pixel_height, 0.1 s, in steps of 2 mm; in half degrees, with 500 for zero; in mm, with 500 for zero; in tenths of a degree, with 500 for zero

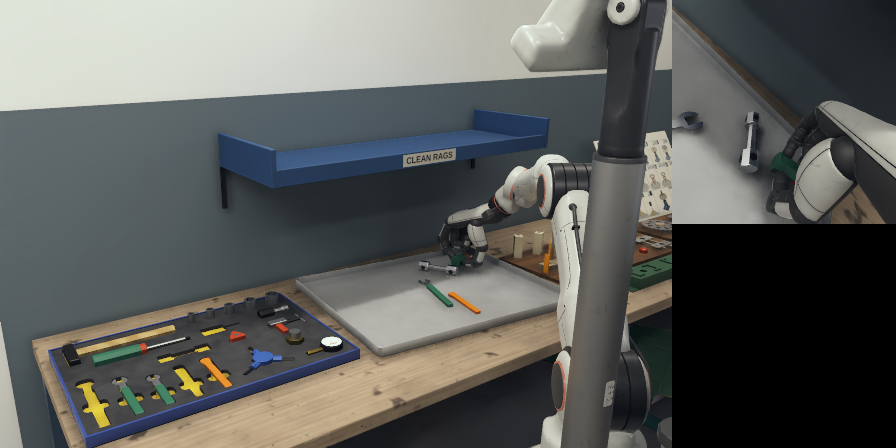R 329 597 1598, -9 99 10, -66 -13 74, 12, tips 25 42 154, 25 88 156, 9 61 96, -14 57 86, -30 57 77. Base. Camera 1436, 0 29 96, 100 1 0

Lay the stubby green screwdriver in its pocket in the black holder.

R458260423500500500488t501510497i501492497m500500496r500501496l500501497 B500500500
